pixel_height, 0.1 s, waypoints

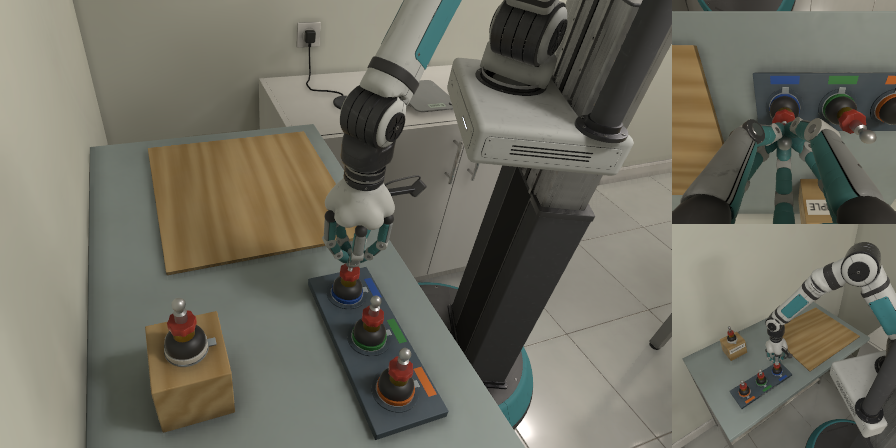R 74 555 593, 0 100 0, -55 0 -83, 7, tips 0 -10 147, 11 -3 145, 7 10 147, -7 10 147, -10 -3 146. Base. Camera 668, 5 64 77, 100 -8 0

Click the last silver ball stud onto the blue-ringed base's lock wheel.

R351256107500501500493t500516490i480507485m486481484r514482485l521507485 B500500500
